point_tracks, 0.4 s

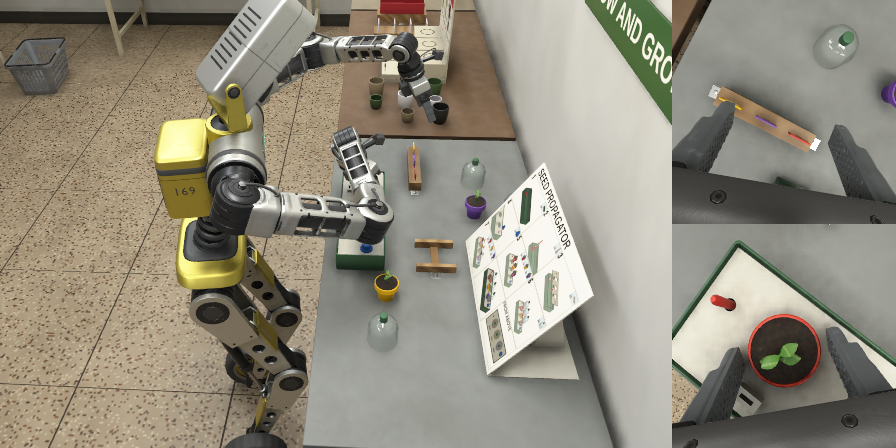R 88 -108 1637, 29 49 82, 73 45 -52, 69. L 255 -324 1643, 38 64 67, 22 64 -74, 80. Base. Camera 1065, -2 -75 -66
0: (355.0, 160.1, 1.539)
1: (354.5, 178.2, 1.661)
2: (378.2, 191.2, 1.614)
10: (412.6, 74.2, 1.563)
11: (430.9, 117.5, 1.607)
12: (419.3, 100.1, 1.680)
base: (0.000, 0.000, 0.000)

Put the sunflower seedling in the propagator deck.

0: (352.5, 155.1, 1.515)
1: (352.1, 173.9, 1.637)
2: (376.1, 187.0, 1.591)
10: (412.7, 74.3, 1.563)
11: (431.0, 117.5, 1.607)
12: (419.4, 100.1, 1.680)
